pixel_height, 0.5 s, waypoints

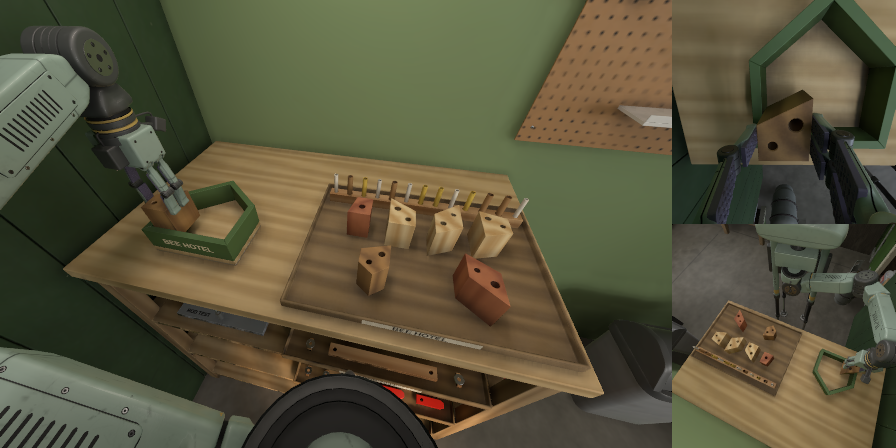R -353 326 400, 0 100 1, 97 1 -22, 55. Base. Head 2 45. Camera 450, 0 70 71, 100 0 0

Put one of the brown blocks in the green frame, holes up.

R166209096500500500490 B500500500
